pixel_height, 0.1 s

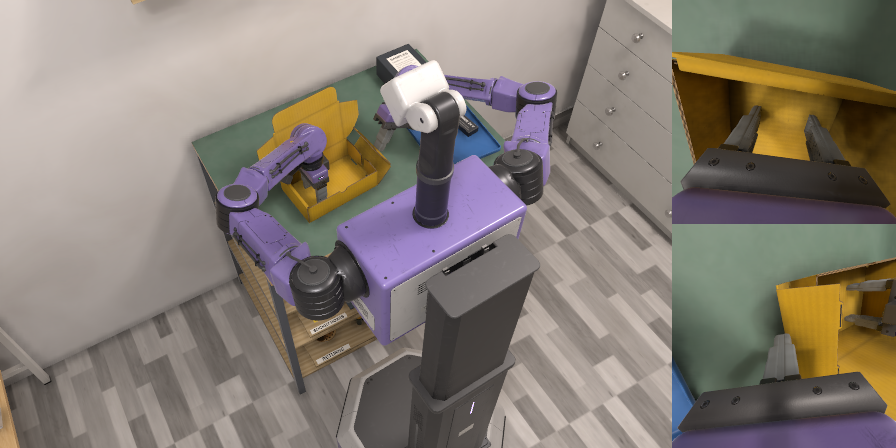R 37 1410 1293, -41 87 -26, -73 -49 -48, 0. L -148 1460 1176, 0 100 0, -54 0 84, 62. Base. Camera 1475, -5 81 59, 100 6 0

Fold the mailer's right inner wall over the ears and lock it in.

R372143080485499520530 L314194000500500500501 B500500501
